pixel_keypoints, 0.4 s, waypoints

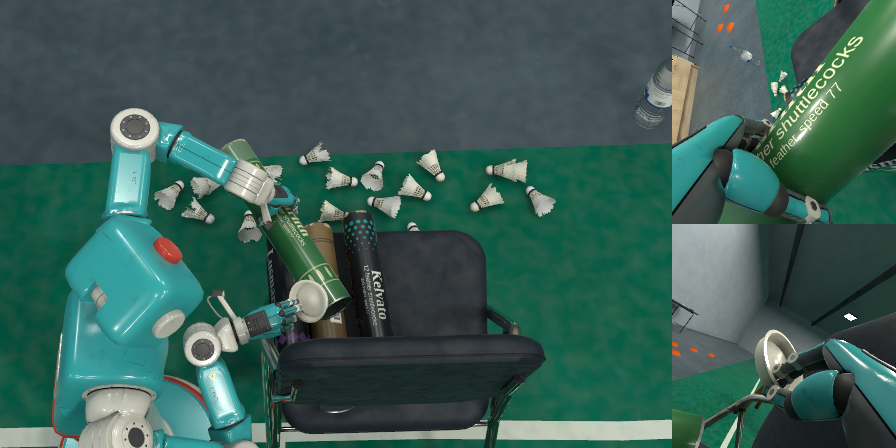R -68 134 1437, 68 -16 71, 65 -31 -69, 0, tips 10 25 81, 15 33 82, 4 34 83, -6 28 38, -15 27 35. L -109 -12 1653, -17 58 80, -83 35 -44, 63, tips 9 9 81, 14 -69 82, 3 -65 83, -8 -66 81, -18 -69 67. Camera 2087, 2 -47 -88

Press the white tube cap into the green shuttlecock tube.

R403647500t500509496i499496498m500495497r500499500l500499500 L453404500424486487450465494t501469502i499513502m501507500r500505501l500501500
